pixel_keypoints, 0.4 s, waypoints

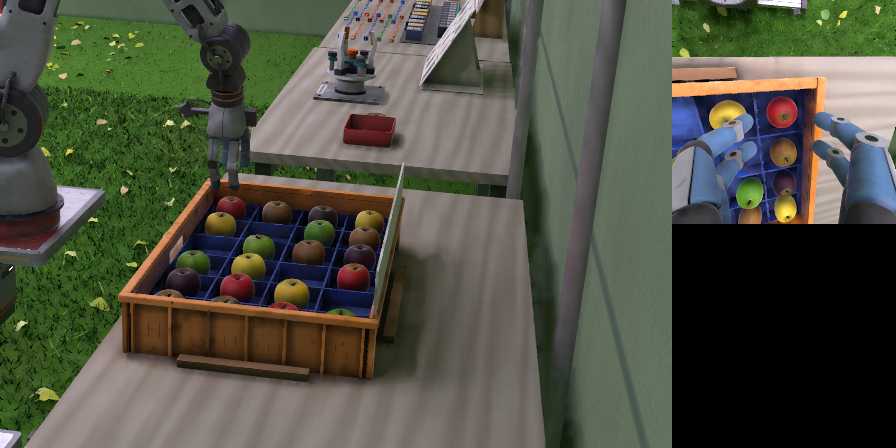R -200 -100 2073, -2 83 55, 14 -54 83, 67, tips 18 -42 147, 18 42 147, -18 42 147, -18 -41 147. Base. Camera 797, 6 -93 -35

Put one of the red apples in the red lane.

R392366507390463511399430506t500505500i500495500m500495500r500505500
